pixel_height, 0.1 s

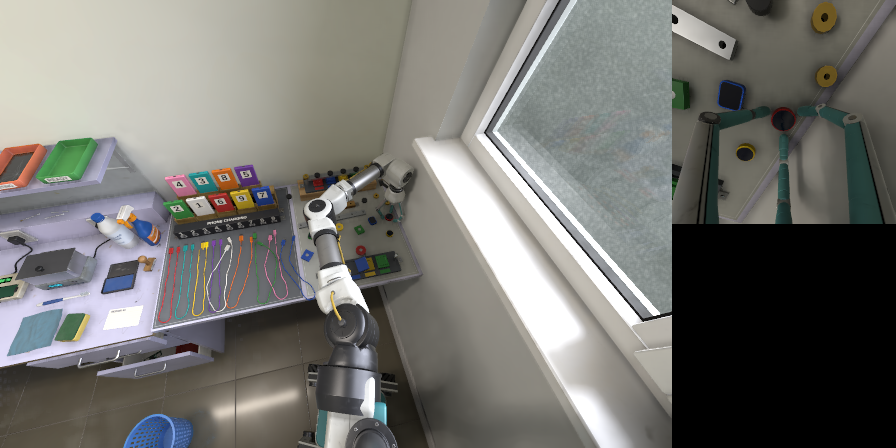R 254 983 696, 4 100 1, 98 -4 20, 48, tips 0 -31 200, 26 15 199, -26 15 199. Base. Head -84 56. Camera 997, 0 83 55, 100 0 0

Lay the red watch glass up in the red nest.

R388215013500500500499t500501500i499500500m501500500 B500500500 E500500
